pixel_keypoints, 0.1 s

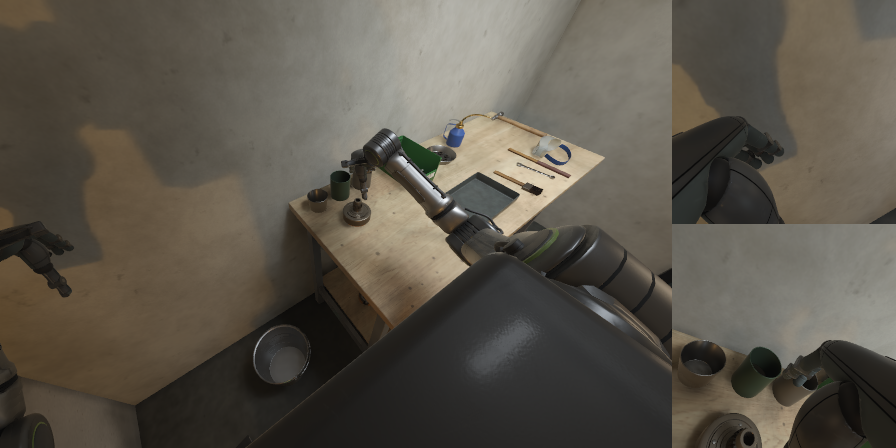R 82 -148 906, 3 61 79, -22 -77 60, 114, tips 18 -13 147, 28 125 148, 7 125 149, -12 48 78, -25 47 71. L -608 97 576, 0 67 74, 58 60 -55, 114, tips 18 13 147, 25 -124 148, 5 -124 149, -15 -125 145, -33 -123 122. Camera 761, 0 -67 -74

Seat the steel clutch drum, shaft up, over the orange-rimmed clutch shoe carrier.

done
